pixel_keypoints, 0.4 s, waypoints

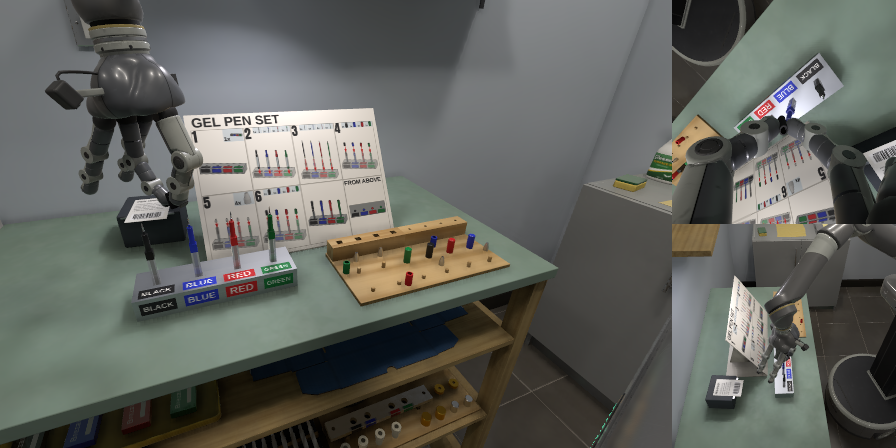R -241 -48 486, 10 91 41, -92 -7 39, 4, tips 0 -16 176, 30 125 157, 0 11 179, -30 125 157. Camera 389, 3 -89 -46

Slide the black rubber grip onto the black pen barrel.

R267336509303465511294464507t500508498i500500500m500487494r500501501
